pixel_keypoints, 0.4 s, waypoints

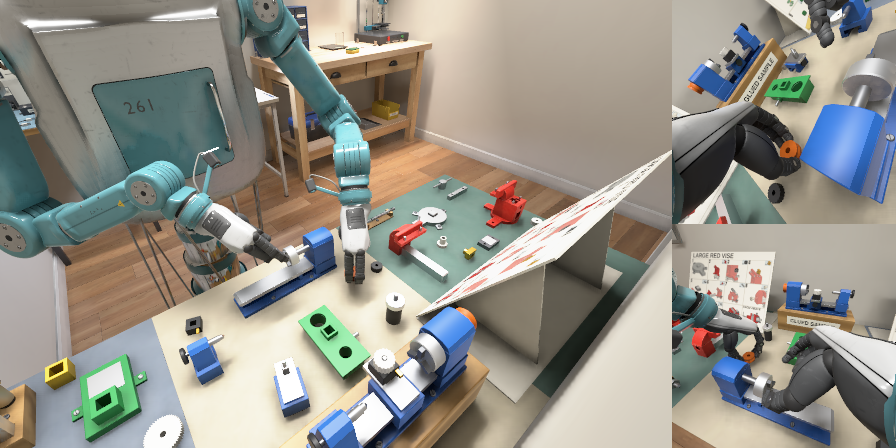R -117 44 596, 54 36 76, 60 46 -65, 37, tips 15 11 124, 15 82 125, 6 44 74. L 33 94 650, 2 79 61, -12 -61 79, 25, tips 15 -28 124, 24 -67 125, 7 -68 125. Base. Camera 503, -3 -80 -61

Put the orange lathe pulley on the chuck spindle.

R387499500430521503446546497t500500500i500500500m500500500 L533456379520521400524538421t501486496i499508498m499506498
